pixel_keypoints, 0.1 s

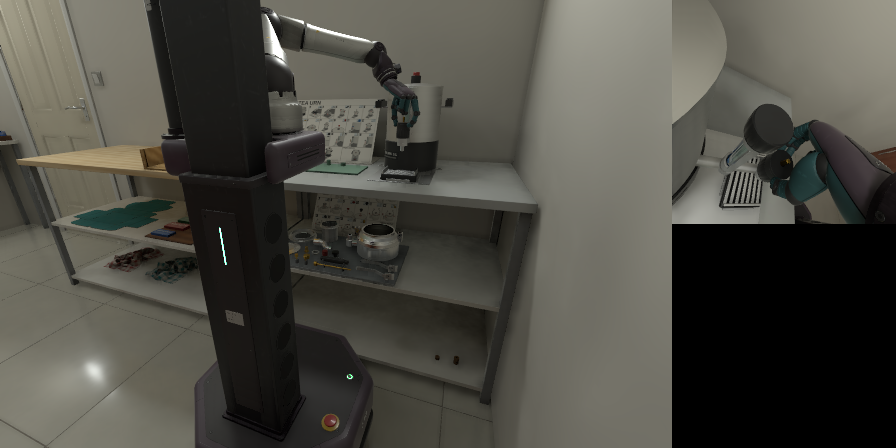R 223 -335 1034, 1 92 38, 75 25 -61, 36, tips 13 21 124, 24 72 125, 6 73 125, -10 41 58, -21 41 53. Base. Camera 1044, -2 -93 -37

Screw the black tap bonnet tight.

R569289501563347503570349496t502502500i500498500m500500500r500500501l501499501 B500500500
